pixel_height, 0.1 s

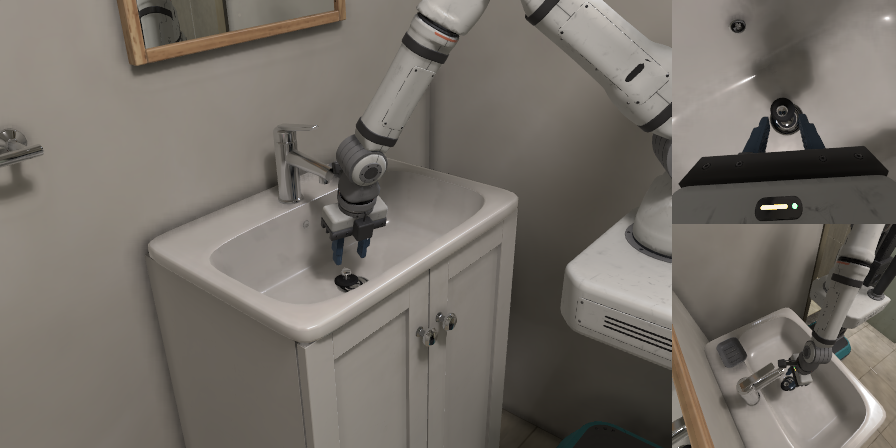R -6 591 1065, -13 95 28, 90 -1 44, 41. Camera 660, -2 44 90, 100 5 0

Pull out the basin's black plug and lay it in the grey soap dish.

R347262046
